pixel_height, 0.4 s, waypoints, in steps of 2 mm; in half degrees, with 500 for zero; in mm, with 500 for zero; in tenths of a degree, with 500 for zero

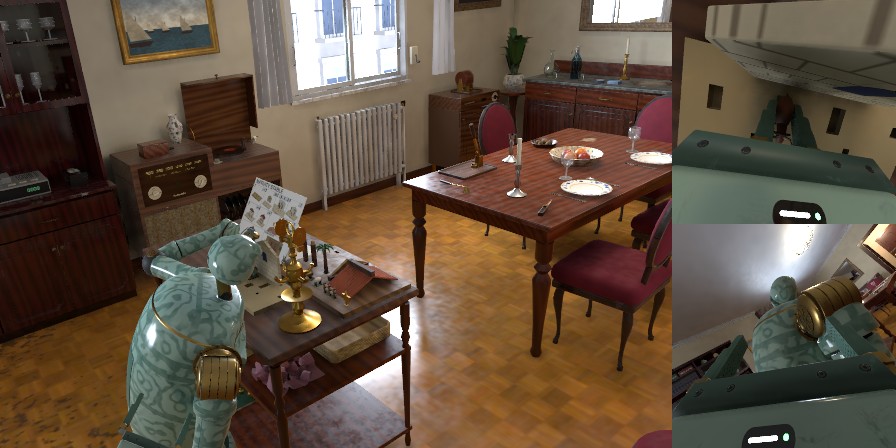R -454 863 1044, 33 -51 79, 86 51 -3, 110. L -399 1002 2008, 29 93 21, 61 -1 -80, 21. Base. Camera 1814, -3 38 92, 100 7 0

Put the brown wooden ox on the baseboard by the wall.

R163408475500500500500 L252271403500500500479 B500500500
